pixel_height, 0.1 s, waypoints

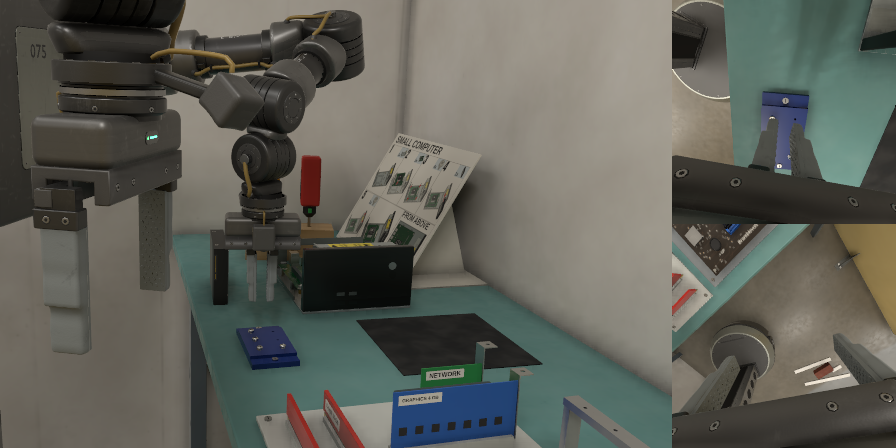R -136 152 435, 0 100 0, -15 0 -99, 110. L -100 336 1020, 0 100 0, 99 0 15, 15. Base. Camera 411, 1 21 98, 100 -4 0

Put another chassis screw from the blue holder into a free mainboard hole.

R117298259 L250302062500501500500 B500500500
